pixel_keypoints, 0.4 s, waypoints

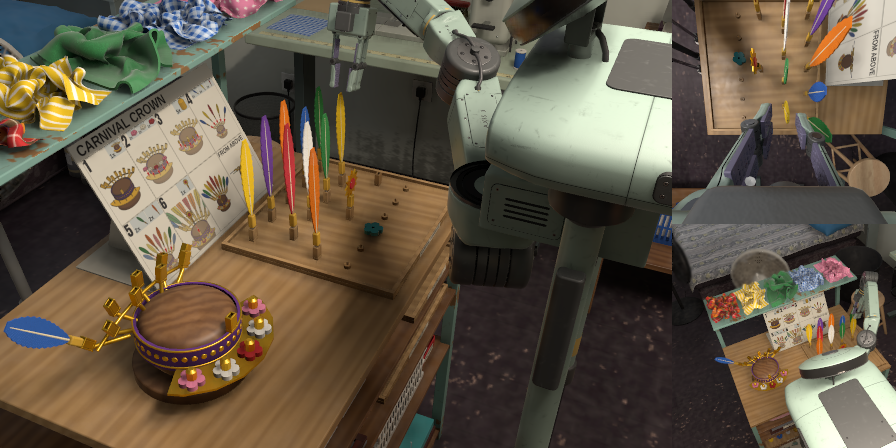R 17 -293 1555, -13 93 33, -90 -25 35, 30. Base. Camera 874, 1 -83 -56

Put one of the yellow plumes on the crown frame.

R515260533518350533496342533 B500500500
